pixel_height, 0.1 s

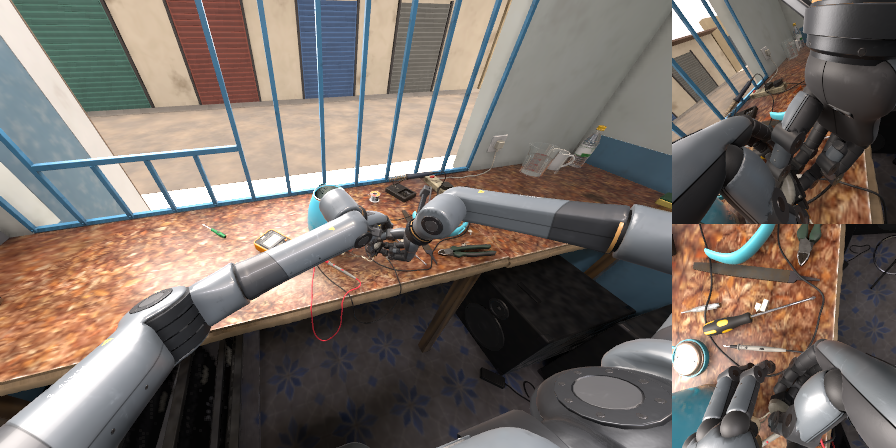R 128 460 455, -76 50 42, 56 83 3, 20, tips 16 28 123, 25 63 125, 6 66 125, -14 43 57. L 126 466 462, 23 97 -3, -60 11 -79, 63, tips 17 -6 123, 27 -86 125, 6 -86 124, -13 -40 67. Camera 573, 0 65 76, 100 0 0

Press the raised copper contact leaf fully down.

R379242114500500501485t506522493i499488496m500487494r500500500 L378243104500500500496t501496500i500500500m500501500r500500500
